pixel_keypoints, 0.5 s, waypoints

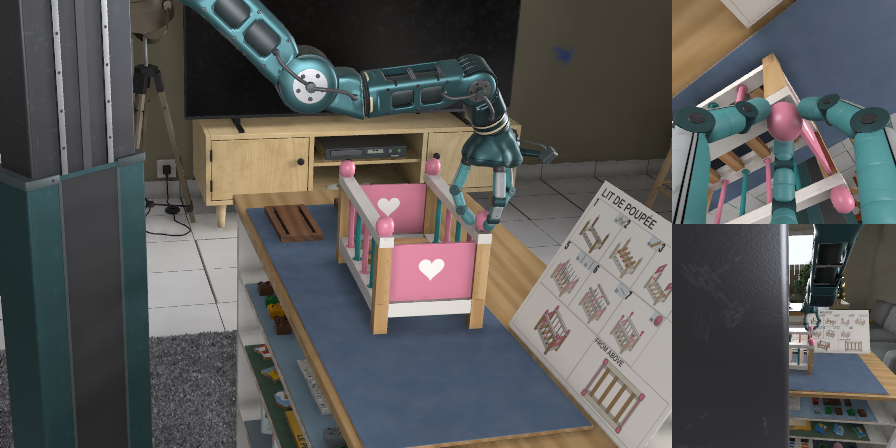R 247 -9 1663, -8 97 25, -74 11 -66, 28, tips 0 -22 152, 20 11 152, -19 11 152. Base. Camera 795, 4 -93 -36

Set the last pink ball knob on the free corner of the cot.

R645382510640487505654492494t500497500i501501500m498502500 B500500500
